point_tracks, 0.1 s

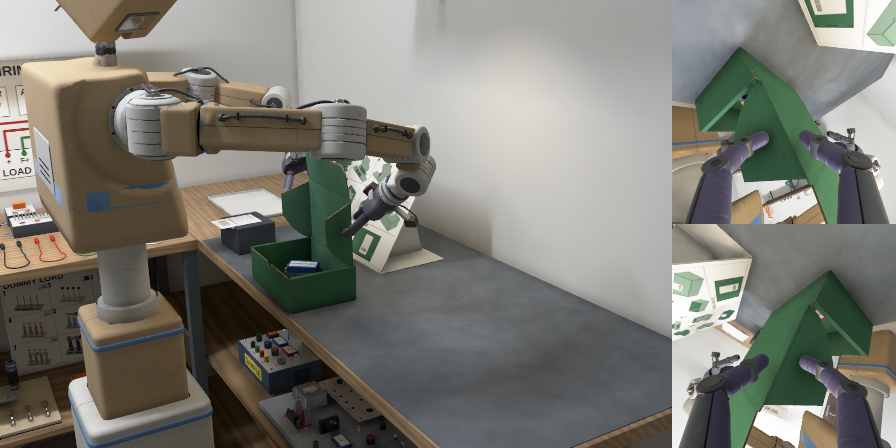R 37 -2 1584, -48 40 78, -47 64 -61, 35, tips 0 -26 146, 0 26 146. L -67 -64 1784, 22 81 -55, 90 -39 -21, 34, tips 0 26 146, 0 -25 147. Base. Camera 659, -2 -95 -30
0: (382.0, 198.1, 1.491)
1: (357.9, 213.9, 1.601)
2: (346.3, 230.2, 1.568)
3: (0.000, -0.026, 0.146)
4: (0.000, 0.026, 0.146)
10: (297.8, 158.8, 1.850)
11: (317.4, 192.1, 1.778)
12: (297.3, 201.0, 1.790)
13: (0.000, 0.026, 0.146)
14: (0.000, -0.025, 0.147)
base: (0.000, 0.000, 0.000)

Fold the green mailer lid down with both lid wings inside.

0: (378.2, 196.8, 1.500)
1: (354.4, 212.7, 1.610)
2: (343.0, 228.6, 1.577)
4: (0.000, 0.025, 0.146)
10: (299.1, 159.5, 1.839)
11: (318.9, 193.1, 1.767)
12: (298.9, 202.0, 1.779)
